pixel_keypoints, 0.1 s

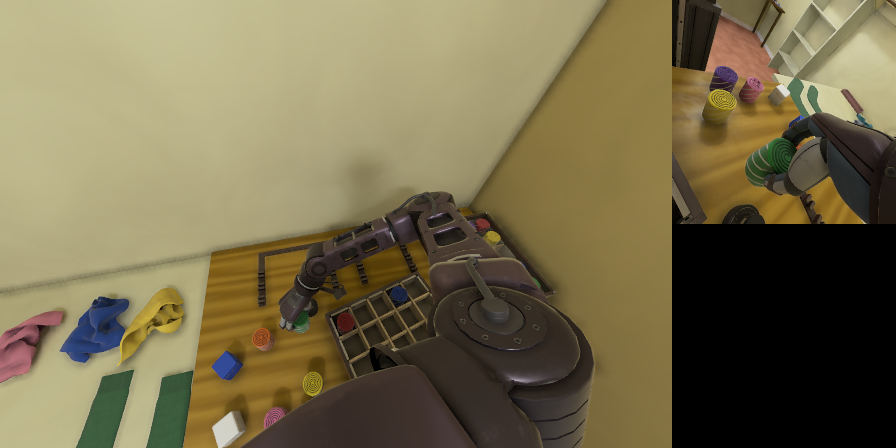R -100 254 605, -1 63 78, -71 54 -44, 38, tips 13 14 105, 19 65 105, 5 63 105, -8 34 54, -18 33 49. Base. Camera 1586, 0 -63 -78

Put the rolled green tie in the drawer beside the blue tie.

R469594529482614515466626534t500501500i500499500m500500500r500499501l500500500
